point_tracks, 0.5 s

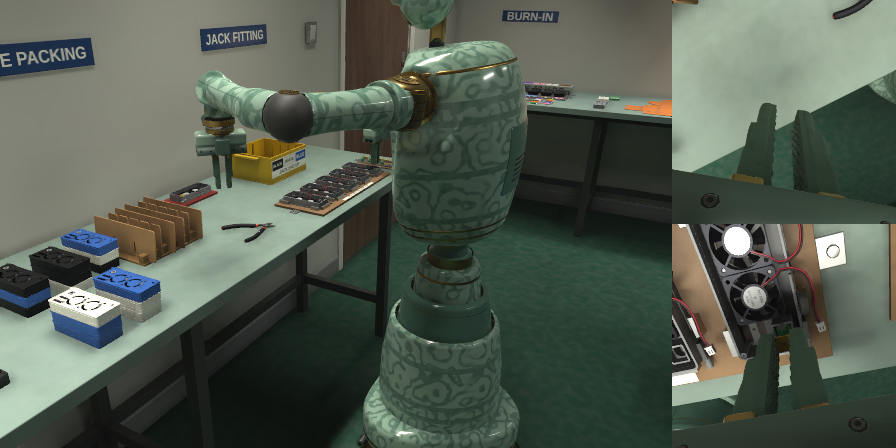R 138 -225 1973, 0 92 38, 49 -33 80, 10. L -262 -97 1306, -1 92 39, 96 -10 27, 13. Base. Camera 607, 0 -92 -38
0: (375.4, 125.3, 1.927)
1: (372.4, 160.1, 1.961)
2: (376.1, 158.1, 1.985)
10: (219.1, 130.8, 1.260)
11: (229.8, 180.9, 1.311)
12: (215.3, 182.1, 1.302)
base: (0.000, 0.000, 0.000)

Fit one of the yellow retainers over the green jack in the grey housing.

0: (376.0, 126.6, 1.928)
1: (373.3, 161.0, 1.966)
2: (375.8, 159.6, 1.982)
10: (219.2, 130.7, 1.260)
11: (229.9, 180.8, 1.311)
12: (215.4, 182.0, 1.301)
